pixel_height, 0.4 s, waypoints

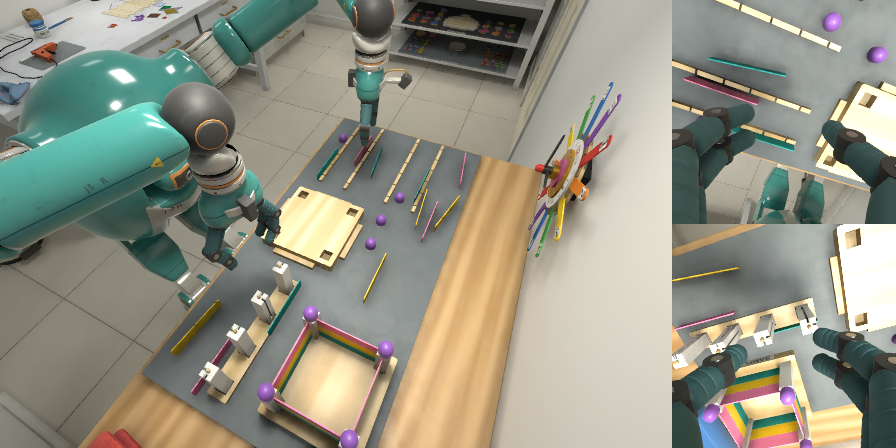R -149 446 309, 0 100 0, 64 0 77, 52, tips 0 -39 146, 12 31 147, -12 31 147. L 57 479 647, 0 100 1, -16 1 -99, 54, tips 0 39 146, 12 -31 147, -12 -31 147. Camera 651, -2 79 61, 100 3 0

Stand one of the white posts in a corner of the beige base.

R249269177499506499485t500513499i500493499m500493499 L366127173500500500480t500491499i500504499m500504499
